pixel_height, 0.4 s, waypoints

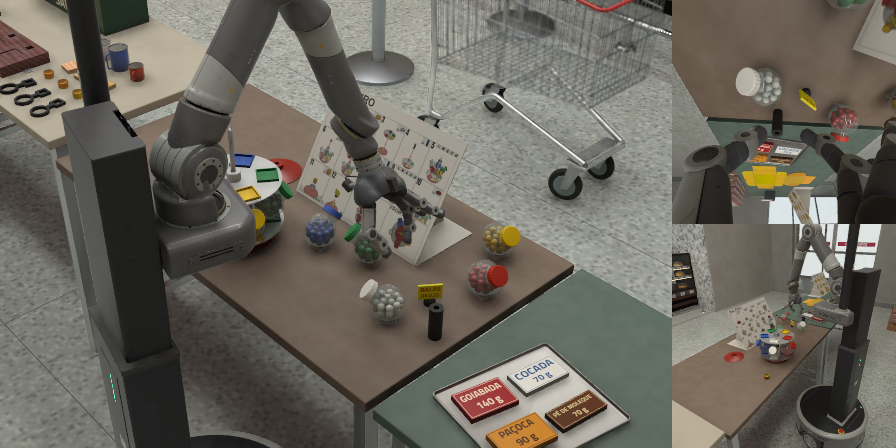R 120 1304 1778, 32 90 -28, 71 -3 70, 45, tips 0 -35 176, 30 125 157, 0 33 178, -30 122 160. Base. Camera 1493, -1 58 82, 100 1 0

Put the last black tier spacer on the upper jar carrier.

R435291125500514500501t500500500i500500500m500500500r500504496
